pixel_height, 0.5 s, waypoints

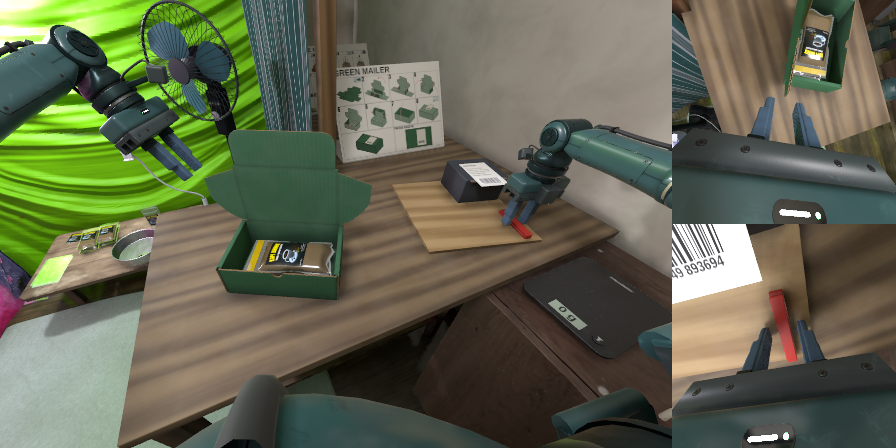R 443 408 483, 0 100 -1, 99 0 14, 36. L -280 243 436, 52 85 -5, -11 1 -99, 26. Base. Head -14 41. Camera 435, 0 66 75, 100 0 0

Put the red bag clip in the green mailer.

R513220021500500500487 L188168193
